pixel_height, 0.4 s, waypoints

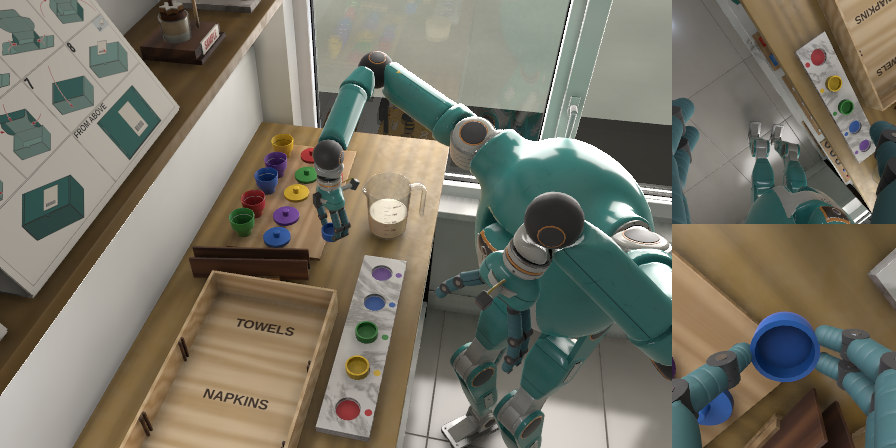R -46 1096 1185, -1 100 1, 56 1 -83, 45, tips 0 -31 145, 12 30 146, -12 30 146. L 192 758 596, -28 96 6, -63 -23 74, 126, tips 0 75 145, 12 -74 147, -12 -74 147. Base. Camera 1170, -2 67 74, 100 3 0

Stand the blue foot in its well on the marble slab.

R355265071499500499485t500511498i500492498m500492498 L476324412 B500500500
